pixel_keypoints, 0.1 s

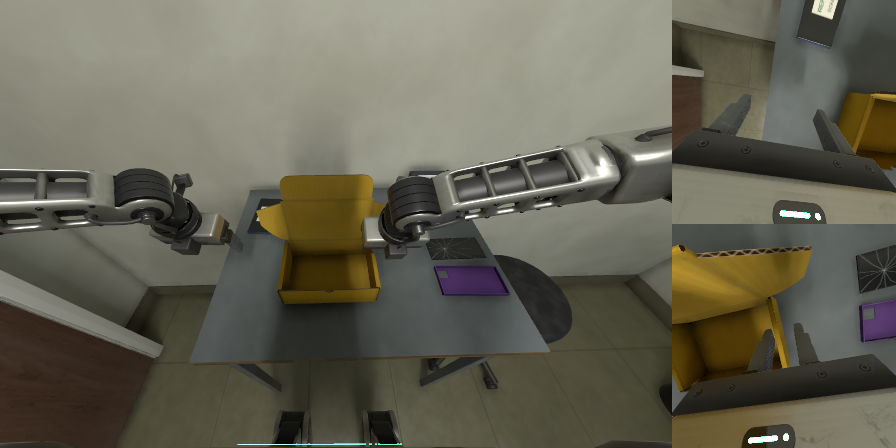R 104 53 497, 0 38 92, 100 -3 1, 28. L -267 50 502, 0 42 91, 100 2 -1, 88. Base. Head 0 48. Camera 1313, 0 -67 -74

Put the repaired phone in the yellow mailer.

R569488485544536468566535468 L351469592403508570358507570 B500500500
